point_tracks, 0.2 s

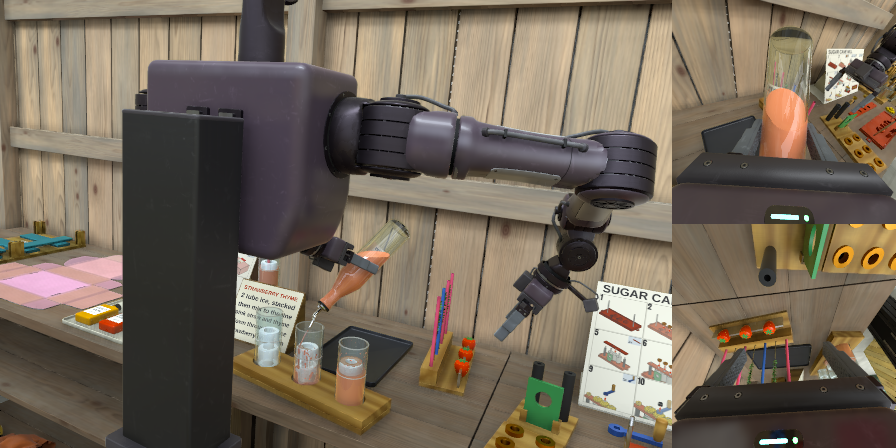R 358 210 1077, -50 76 40, -48 14 -87, 110. L 62 92 1140, 79 41 45, 46 7 -88, 59. Base. Camera 570, 7 -98 -19
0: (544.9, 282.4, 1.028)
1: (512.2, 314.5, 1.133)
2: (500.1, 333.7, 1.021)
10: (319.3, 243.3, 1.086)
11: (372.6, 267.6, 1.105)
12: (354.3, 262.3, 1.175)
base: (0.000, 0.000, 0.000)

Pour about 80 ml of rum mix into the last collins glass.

0: (545.1, 282.0, 1.028)
1: (512.4, 314.3, 1.132)
2: (500.3, 333.4, 1.020)
10: (319.6, 242.8, 1.086)
11: (371.4, 266.3, 1.110)
12: (355.9, 262.0, 1.169)
